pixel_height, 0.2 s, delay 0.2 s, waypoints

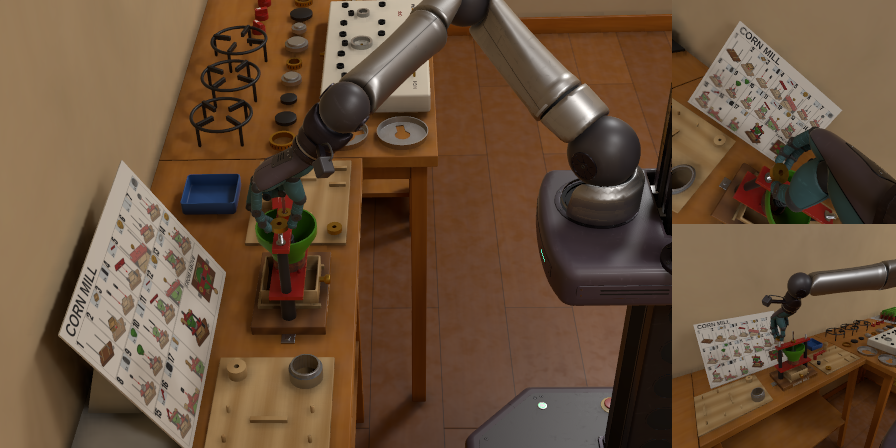R -144 1048 1307, -1 100 0, -100 -1 5, 22, tips 15 28 124, 24 65 126, 6 64 125, -10 40 59, -21 40 54. Base. Camera 1279, -3 63 78, 100 5 0

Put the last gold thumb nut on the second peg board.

R298153279500484500485t502519494i499491497m500493497r500501497l500501498 B500500500
